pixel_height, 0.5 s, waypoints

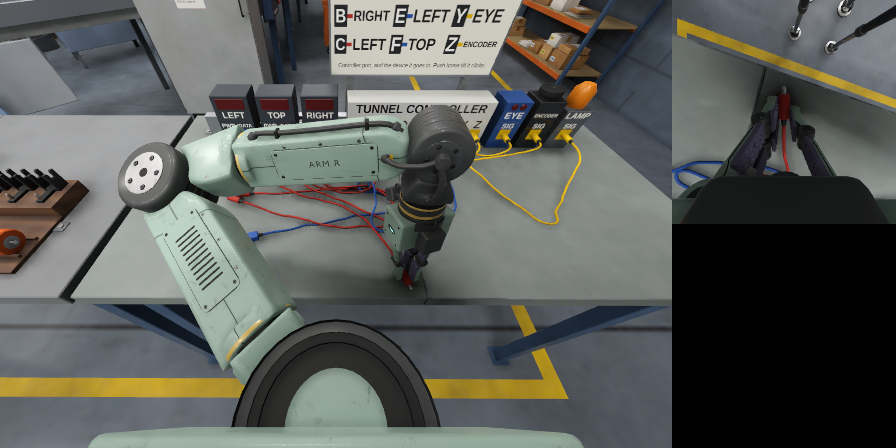R 127 407 215, 4 99 -13, -95 0 -31, 13. Base. Head 0 52. Camera 428, 0 78 62, 100 0 0

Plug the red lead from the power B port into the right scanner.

R411222136499453500487 B500500500
